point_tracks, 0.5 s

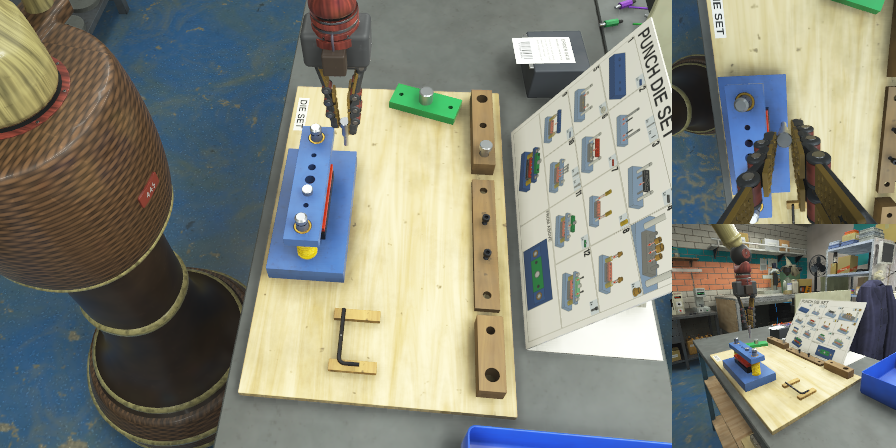R 13 -170 941, 8 54 84, 99 5 -12, 16. Base. Camera 1774, -5 -54 -84
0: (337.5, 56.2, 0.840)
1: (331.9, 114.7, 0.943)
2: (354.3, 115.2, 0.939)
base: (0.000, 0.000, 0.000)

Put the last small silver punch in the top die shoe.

0: (296.2, 74.8, 0.833)
1: (296.5, 132.1, 0.935)
2: (313.9, 132.7, 0.932)
